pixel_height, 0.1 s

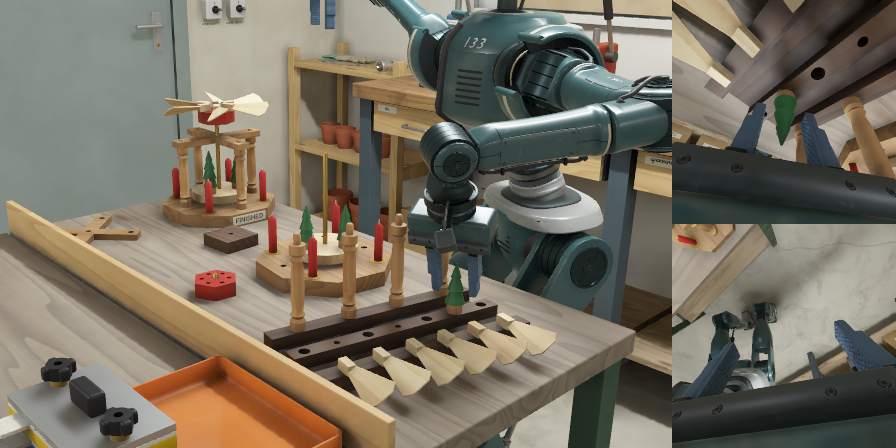R -29 140 1818, 0 100 0, -28 0 96, 110. L 168 433 1035, 13 96 26, -90 0 43, 42. Base. Camera 500, 0 32 95, 100 -1 0

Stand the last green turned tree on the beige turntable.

L454295048500500500500
